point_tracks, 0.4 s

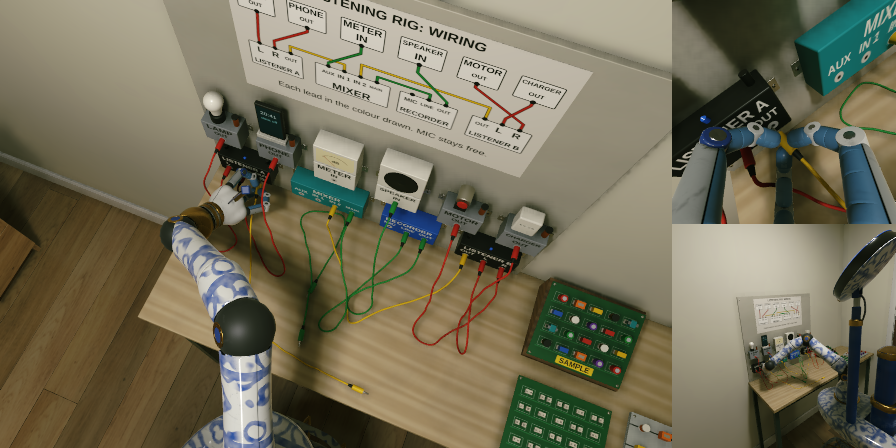R -179 -84 1302, 54 -42 73, 18 91 39, 10, tips 0 -13 132, 11 6 131, -11 7 132. Base. Camera 1282, 1 -38 -93
0: (222.9, 207.3, 1.215)
1: (256.6, 180.8, 1.297)
2: (259.6, 192.7, 1.308)
3: (0.000, -0.013, 0.132)
4: (0.011, 0.006, 0.131)
5: (-0.011, 0.007, 0.132)
base: (0.000, 0.000, 0.000)

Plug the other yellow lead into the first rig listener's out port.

0: (219.1, 211.4, 1.217)
1: (255.7, 184.7, 1.293)
2: (257.4, 192.4, 1.303)
3: (0.001, -0.013, 0.132)
4: (-0.005, 0.003, 0.119)
5: (0.003, 0.004, 0.123)
